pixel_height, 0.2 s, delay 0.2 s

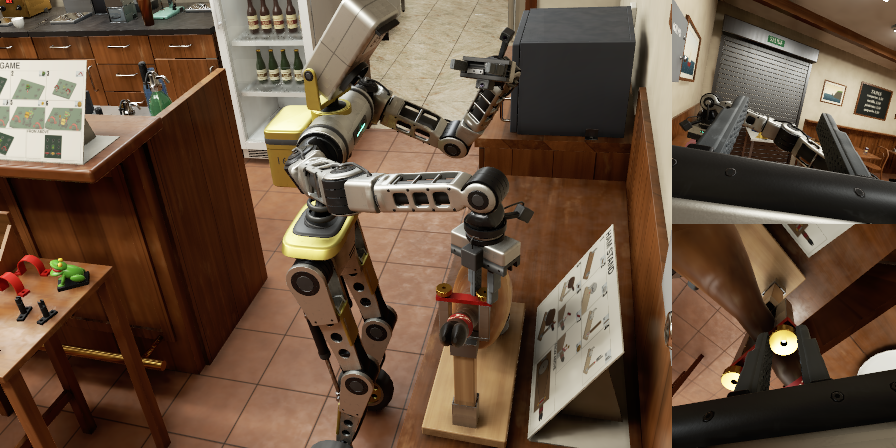R 181 754 944, 0 100 1, 67 1 -74, 25. L 238 502 1402, -50 -40 -77, -84 -1 55, 70. Base. Camera 1122, -6 53 85, 99 11 0

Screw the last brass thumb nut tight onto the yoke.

R483292368500592501475 L471065620 B500500500
